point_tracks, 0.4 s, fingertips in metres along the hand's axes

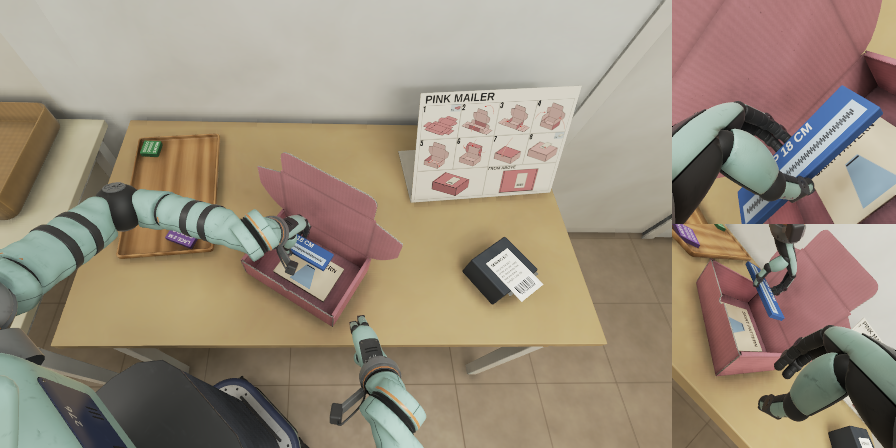R 42 228 717, -6 31 95, -13 -95 30, 30, tips 12 18 105, 18 61 105, 4 61 105. L -89 42 852, -4 49 87, -52 73 -44, 39, tips 13 -11 105, 18 -63 105, 3 -63 105. Base. Camera 897, 4 -49 -87
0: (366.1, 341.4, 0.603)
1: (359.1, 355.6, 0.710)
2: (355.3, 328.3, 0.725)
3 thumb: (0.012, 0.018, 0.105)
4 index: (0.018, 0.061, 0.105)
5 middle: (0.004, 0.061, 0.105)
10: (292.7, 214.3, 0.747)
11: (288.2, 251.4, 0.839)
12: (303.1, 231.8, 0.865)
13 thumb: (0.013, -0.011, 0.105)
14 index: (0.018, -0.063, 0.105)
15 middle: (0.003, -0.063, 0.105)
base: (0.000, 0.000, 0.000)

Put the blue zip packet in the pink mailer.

0: (366.3, 341.6, 0.603)
1: (359.2, 355.8, 0.710)
2: (355.4, 328.5, 0.725)
10: (304.8, 232.8, 0.788)
11: (301.0, 263.8, 0.883)
12: (311.6, 249.4, 0.902)
13 thumb: (0.014, -0.025, 0.103)
14 index: (0.018, -0.054, 0.104)
15 middle: (0.004, -0.057, 0.104)
